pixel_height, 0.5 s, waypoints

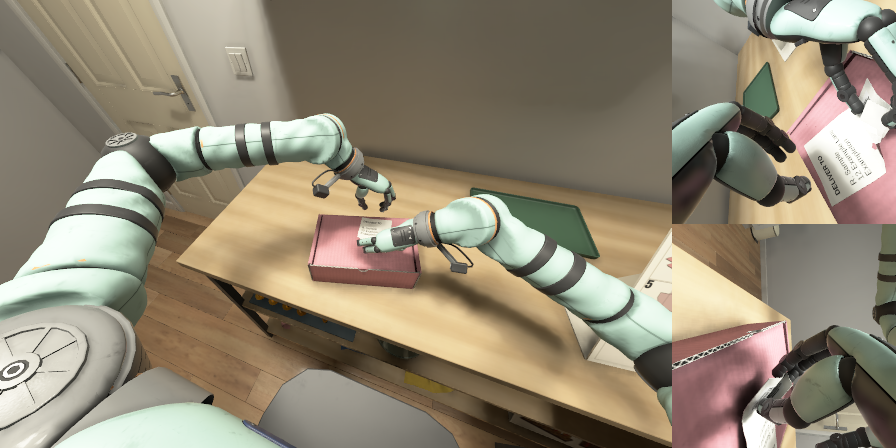R 67 410 287, -28 82 50, -95 -16 -26, 25, tips 13 21 105, 18 57 105, 4 61 105. L 70 372 370, 6 99 13, -99 4 12, 26, tips 12 -20 104, 18 -59 106, 4 -58 105. Base. Head 21 42. Camera 512, -3 76 65, 100 5 0

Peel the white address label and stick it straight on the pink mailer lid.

R378245102500488500500t500500500i500500500m500500500 L377207136500500500499t500499500i500499500m500500500
